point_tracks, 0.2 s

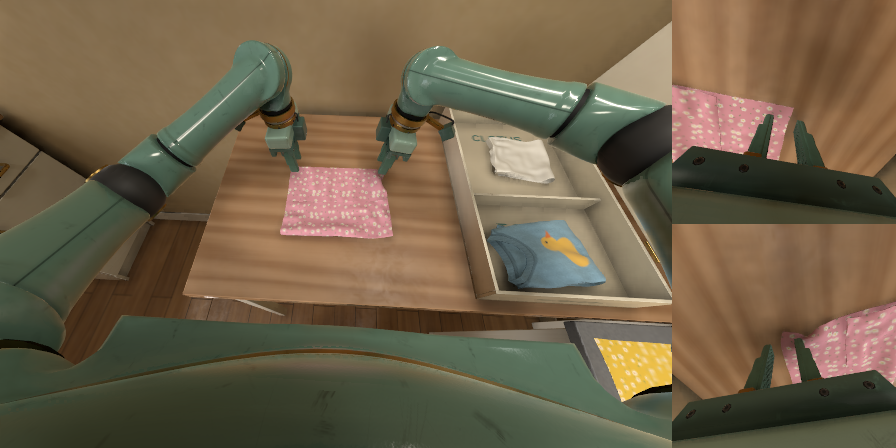R 115 -149 550, -17 43 89, -6 89 -45, 30. L -101 -156 553, 8 45 89, 6 -89 45, 30. Base. Head 3 64. Camera 459, 0 -44 -90
0: (403.3, 121.6, 0.444)
1: (381.7, 154.7, 0.561)
2: (382.4, 170.4, 0.539)
10: (279.5, 117.8, 0.447)
11: (295.6, 152.4, 0.565)
12: (292.8, 167.9, 0.542)
base: (0.000, 0.000, 0.000)
head: (0.057, 1.109)

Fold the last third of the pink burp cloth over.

0: (400.7, 123.5, 0.450)
1: (380.7, 158.6, 0.565)
2: (381.5, 170.8, 0.546)
10: (279.9, 118.9, 0.454)
11: (295.5, 155.0, 0.569)
12: (293.0, 167.8, 0.549)
